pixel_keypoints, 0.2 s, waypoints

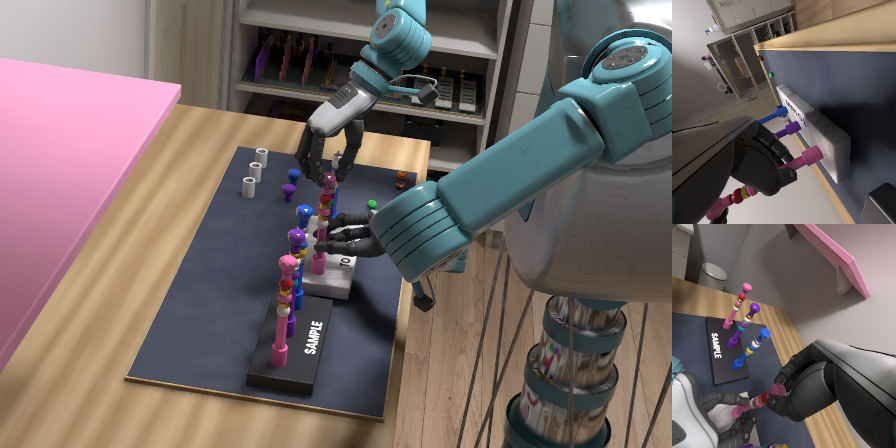R -10 -72 1641, -10 87 49, -87 16 -47, 17, tips 16 30 124, 21 62 125, 4 62 125. L -18 29 1699, -95 18 23, -12 48 -87, 5, tips 13 -36 123, 20 -56 125, 3 -56 126. Base. Camera 939, 10 -87 -49

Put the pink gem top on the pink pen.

R498313500498426495483424505t500507498i500494498m500497499 L563510500487536502488527499t504469485i500522490m502512493 B500500500
